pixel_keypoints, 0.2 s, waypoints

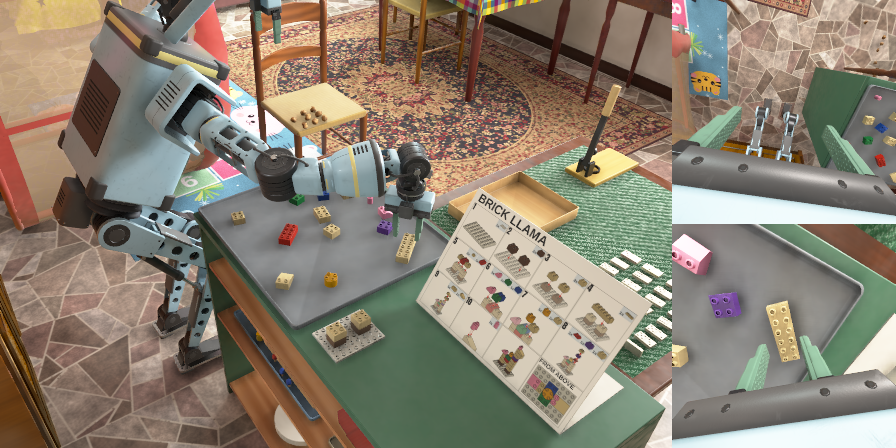R 175 23 1536, 0 78 62, 95 20 -25, 43. L -208 -584 1899, 0 78 62, 55 52 -66, 110. Base. Camera 1036, 0 -78 -62

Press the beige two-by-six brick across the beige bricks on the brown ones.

R573454501 L429156500 B500500500
